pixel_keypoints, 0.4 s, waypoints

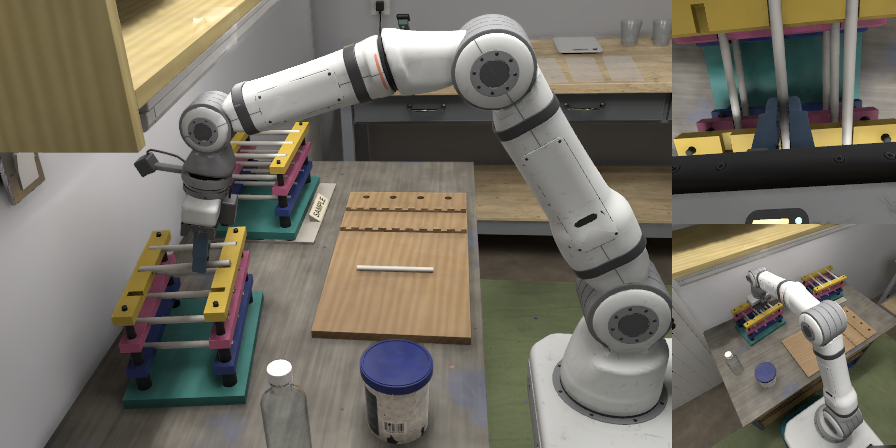R -202 56 1036, -16 86 48, 0 -49 87, 8. Base. Camera 706, -6 -87 -49

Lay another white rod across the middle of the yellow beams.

R369439495363552499365540492 B500500500
